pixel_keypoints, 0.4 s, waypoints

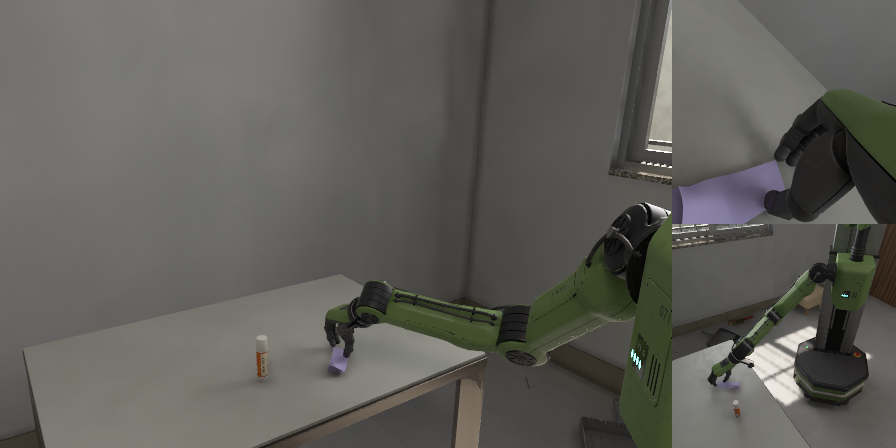R 10 283 1237, 0 86 51, -54 -43 72, 31, tips 14 23 124, 21 68 125, 7 71 125, -10 40 66. Camera 1101, 1 -96 -27

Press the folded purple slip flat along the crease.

R500622507510694501497674506t502498500i500500500m500500500r500500500
